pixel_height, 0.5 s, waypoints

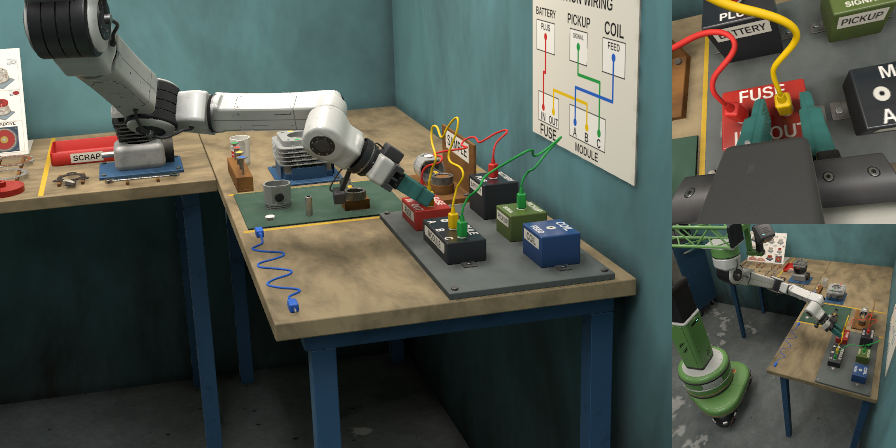R 132 556 1952, 78 60 16, 19 0 -98, 32. Base. Camera 631, -2 30 96, 100 5 0

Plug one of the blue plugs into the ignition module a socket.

R394152160522525531500 B500500500
